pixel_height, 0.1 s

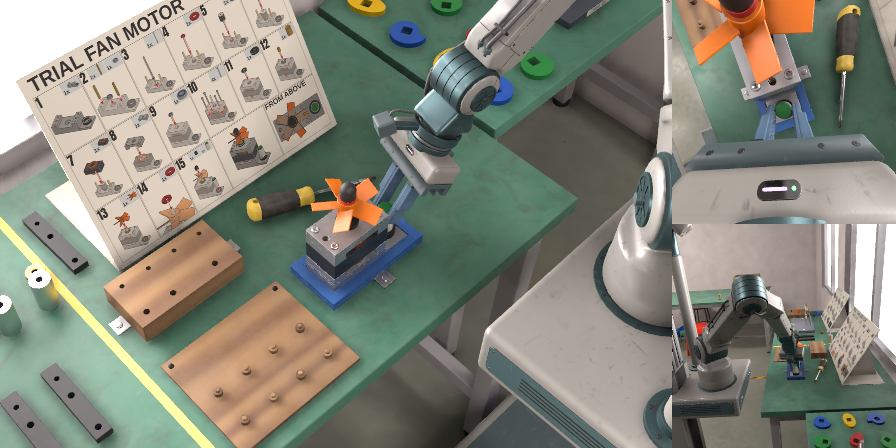R 78 1053 861, -40 89 -20, -47 -1 88, 23. Base. Camera 1117, 0 78 62, 100 0 0

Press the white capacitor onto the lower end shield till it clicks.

R388208058501500498477 B500500500
